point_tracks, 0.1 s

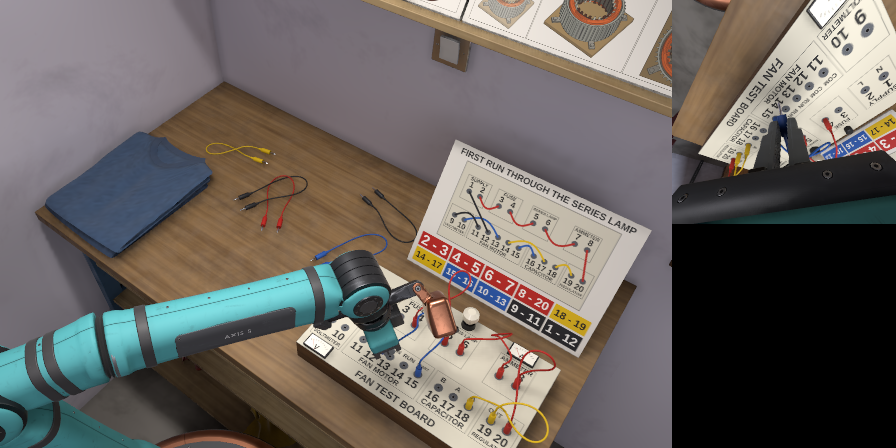R 92 220 1137, 26 57 78, -28 -72 63, 10. Camera 1153, -1 -66 -75
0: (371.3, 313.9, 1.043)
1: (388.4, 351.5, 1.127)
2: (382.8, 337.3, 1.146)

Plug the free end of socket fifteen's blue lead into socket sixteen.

0: (377.3, 336.2, 1.027)
1: (403.8, 362.2, 1.115)
2: (398.8, 352.9, 1.127)
